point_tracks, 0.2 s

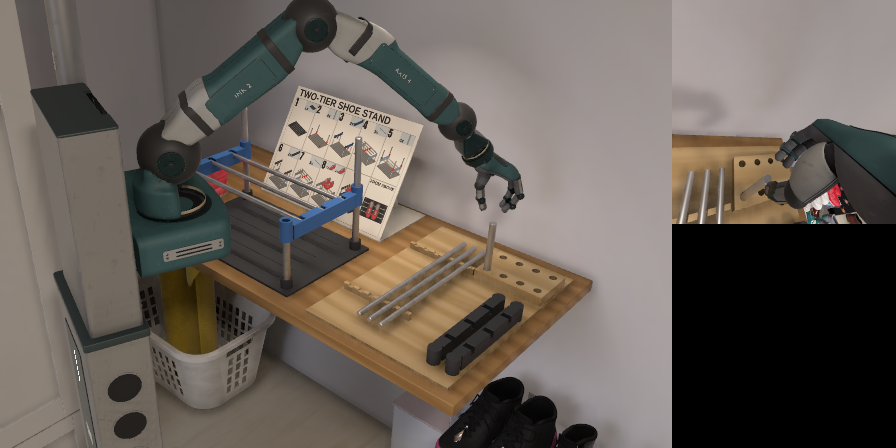R 338 -42 1619, -5 82 57, 99 -1 10, 30, tips 15 24 124, 24 69 125, 6 70 125. Base. Camera 929, 2 -88 -48
0: (502.7, 154.9, 1.550)
1: (481.6, 203.8, 1.617)
2: (504.3, 203.5, 1.622)
3: (0.015, 0.024, 0.124)
4: (0.024, 0.069, 0.125)
5: (0.006, 0.070, 0.125)
base: (0.000, 0.000, 0.000)

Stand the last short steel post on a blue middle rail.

0: (503.1, 162.2, 1.557)
1: (482.6, 210.6, 1.623)
2: (505.2, 210.2, 1.628)
3: (0.015, 0.025, 0.124)
4: (0.024, 0.070, 0.125)
5: (0.006, 0.069, 0.125)
